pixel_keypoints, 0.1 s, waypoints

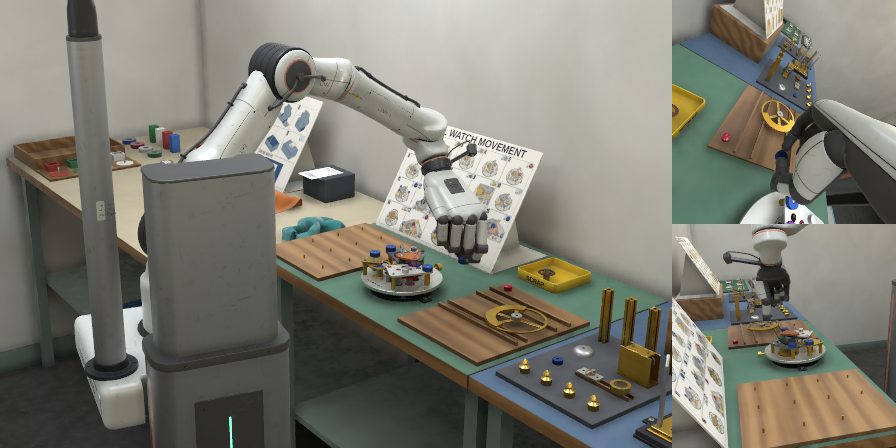R 269 78 2095, 1 94 34, 43 30 -85, 5, tips 25 47 155, 25 84 157, 9 62 94, -15 59 83, -30 58 76. Base. Camera 872, 0 -94 -34

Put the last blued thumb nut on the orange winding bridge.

R575435521574513519574517521t500507497i501493497m500502495r500501497l500501497 B500500500
